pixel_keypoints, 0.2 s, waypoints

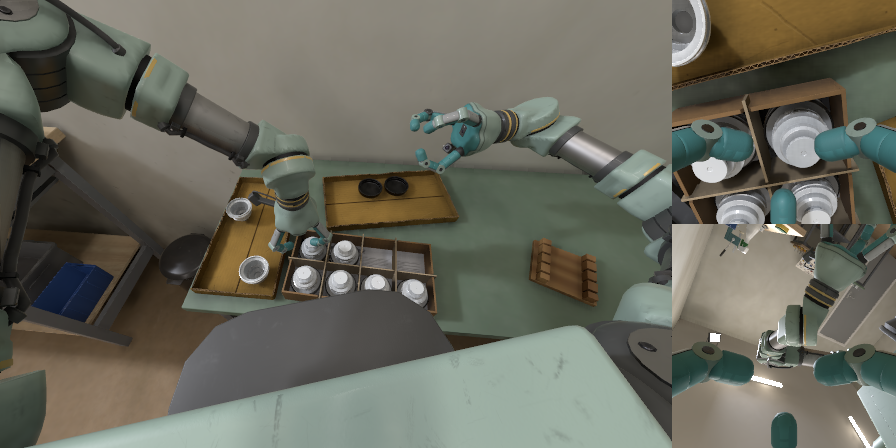R 150 -161 459, -98 15 -11, 18 80 -57, 44, tips 0 -30 133, 26 15 133, -26 15 133. L -81 36 583, -1 55 83, -19 -82 54, 45, tips 0 30 133, 26 -15 133, -26 -15 133. Base. Camera 591, 0 -58 -81

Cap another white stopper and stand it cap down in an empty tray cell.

R639358500573353504586386497t500500499i500501500m500500499 L424488452436517460437554456t500500500i500499500m500500500 B500500500
